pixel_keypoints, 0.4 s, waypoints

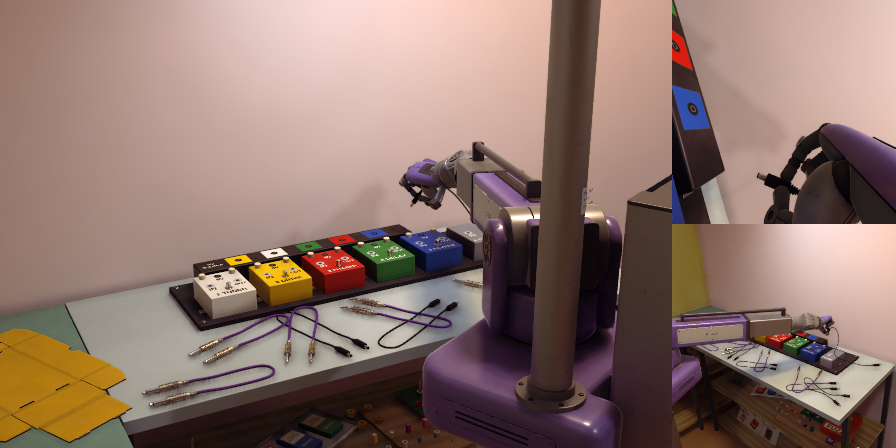R 196 -63 2125, 5 53 85, -75 -54 38, 0, tips 19 37 104, 20 57 104, 7 32 70, -8 28 64, -17 31 56. Base. Camera 797, -2 -94 -34

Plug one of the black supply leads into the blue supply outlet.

R560438485563467492553463490t501509494i500493495m500500501r500500498l501500501 B500500500
